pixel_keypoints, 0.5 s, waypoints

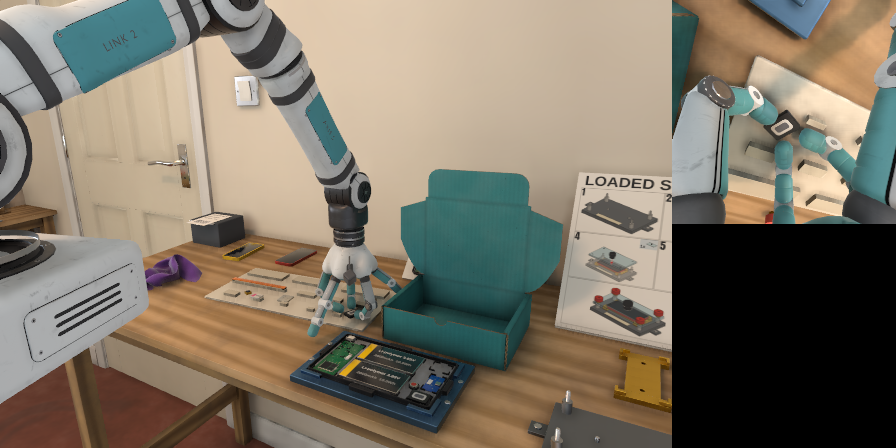R 31 179 958, 4 96 28, -57 -21 80, 30, tips 0 -23 133, 113 -37 129, 13 19 132, -14 18 133, -112 -37 129. Base. Camera 442, -4 -96 -27

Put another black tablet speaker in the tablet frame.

R513547500521637504508626496t500504499i500500500m498496500r503497500l500500500 B500500500
